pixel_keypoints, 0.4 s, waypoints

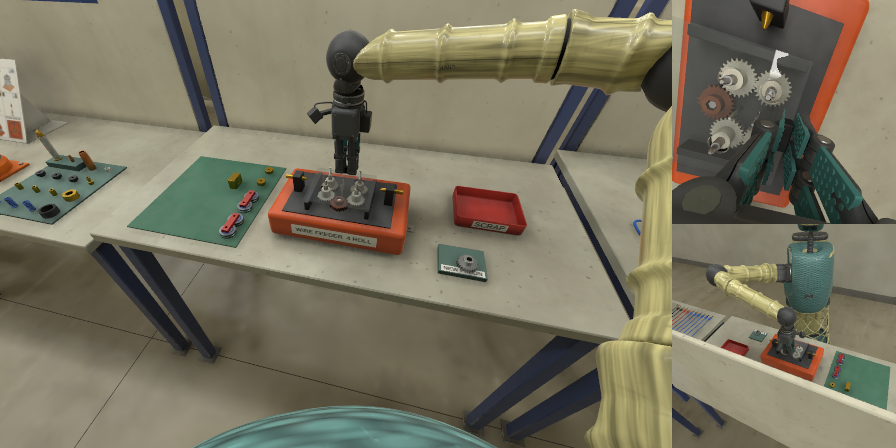R 26 -142 716, 0 72 70, 23 -68 70, 11. Base. Head -7 44. Camera 531, 0 -72 -70

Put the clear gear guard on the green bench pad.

R500306451499388462501382452 B500500500
